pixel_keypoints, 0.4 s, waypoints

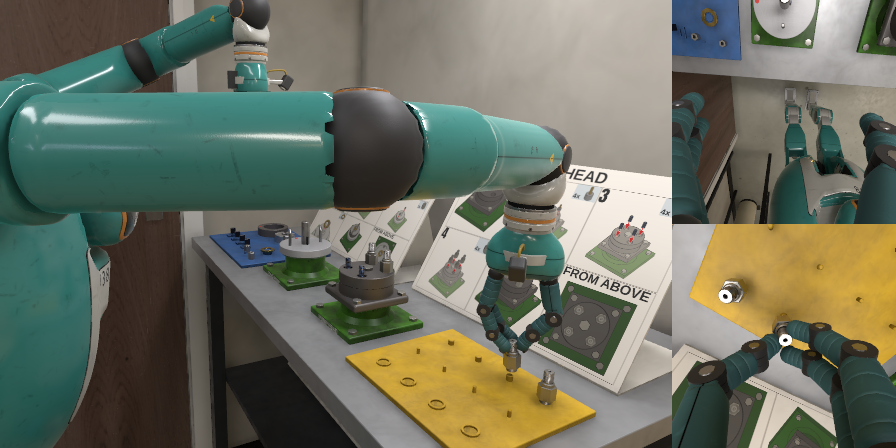R 230 147 646, -2 97 25, -92 -12 38, 0, tips 0 -10 145, 12 10 147, -12 4 145. L -156 -146 934, -2 97 24, 49 22 -85, 126, tips 0 75 145, 12 -74 147, -12 -74 147. Base. Camera 355, 2 -97 -23

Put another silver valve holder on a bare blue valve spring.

R683507500678643501665640498t500506497i500491496m500498499 L415282500 B500500500
